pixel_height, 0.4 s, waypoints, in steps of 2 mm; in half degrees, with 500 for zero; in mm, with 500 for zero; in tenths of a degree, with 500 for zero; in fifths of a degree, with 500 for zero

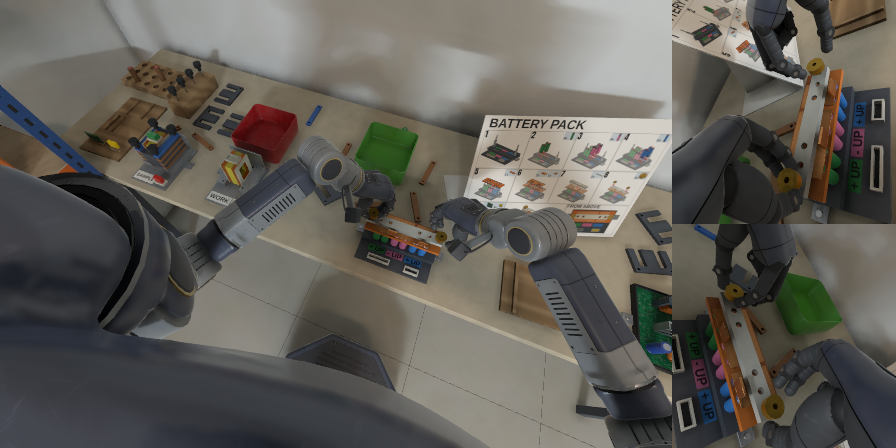R 241 591 288, 0 100 0, -35 0 94, 34, tips 15 22 124, 23 71 125, 6 71 125, -10 40 66, -21 39 59. L 89 604 351, 1 100 -1, -96 1 -27, 17, tips 16 -31 124, 24 -62 125, 6 -64 125, -10 -43 56, -22 -42 51. Base. Head 22 62. Camera 1558, 0 88 47, 100 0 0

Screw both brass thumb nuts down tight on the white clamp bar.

R440235477499500500486t500507500i500492500m500491500r500500500l500501499 L373211476501500501485t501483495i498509497m500507498r500500500l501501500 B500500500 E500500
